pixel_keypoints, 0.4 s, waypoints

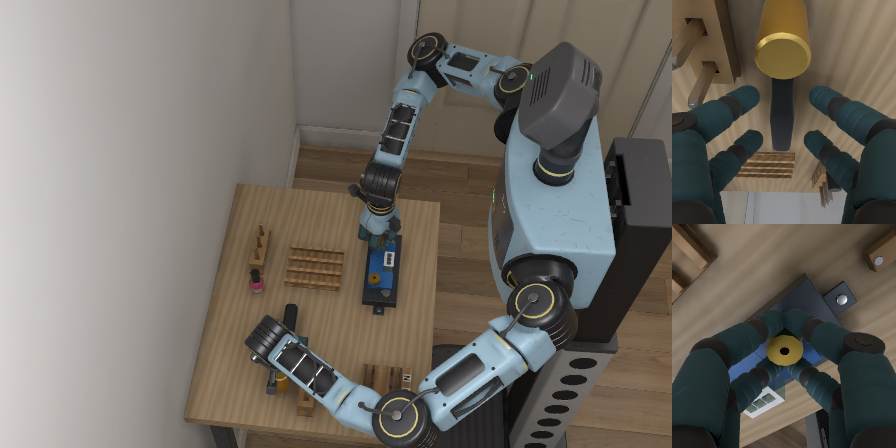R 95 36 1859, 0 56 83, 71 -59 40, 0, tips 18 -6 132, 19 8 132, -19 7 132, -19 -8 132. L -111 258 1680, 3 24 97, -100 -7 5, 32, tips 19 24 131, 19 -24 131, -19 -24 131, -19 24 131. Base. Camera 1606, 0 -57 -82

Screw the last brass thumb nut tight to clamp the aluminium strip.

R542476500536523502545521498t500529480i500460469m500461469r500539469 L439679500431686500458689500t500501500i500501500m500500500r500501500 B500500500
